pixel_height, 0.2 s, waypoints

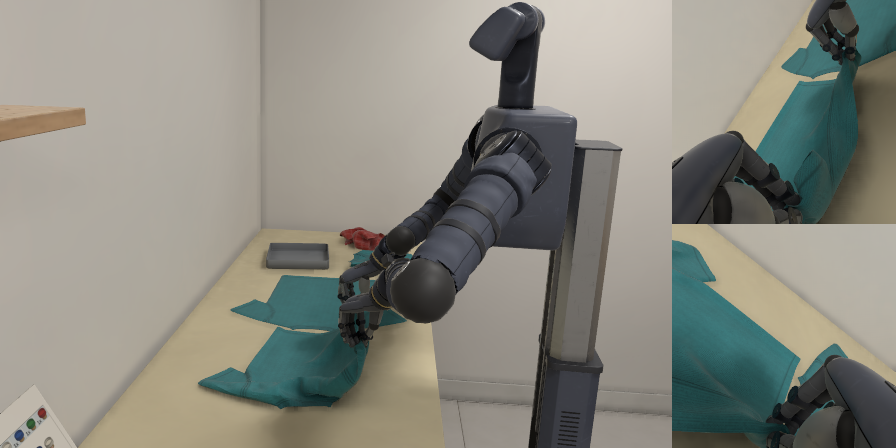R 57 624 1577, -6 100 1, -98 -6 18, 0, tips 15 38 124, 22 51 126, 4 50 126, -12 47 122, -27 49 109. L 70 586 1305, -7 99 9, 67 12 -74, 0, tips 15 -37 125, 20 -51 126, 5 -48 126, -12 -47 122, -28 -49 109. Base. Camera 726, 1 24 97, 100 -3 0

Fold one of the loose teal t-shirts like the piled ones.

R353310097500500499500t504529486i497481491m501491495r500501500l500500500 L363343132499497499500t504467484i499520491m500508495r500499500l500499500
